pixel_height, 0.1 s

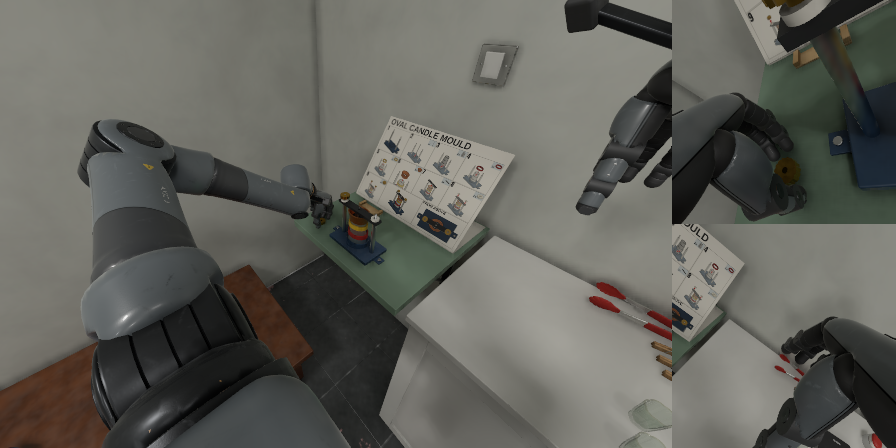R 304 147 254, 0 100 0, 77 0 64, 96, tips 17 -13 122, 29 106 123, 6 107 125, -18 107 121. L -46 524 667, -1 100 0, -43 0 -90, 37, tips 17 -20 124, 26 -73 124, 6 -74 125, -13 -40 66. Camera 541, 0 63 78, 100 0 0

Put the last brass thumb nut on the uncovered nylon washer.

R604183394 L321219018500500500492t500495500i500504500m500505500r500500499
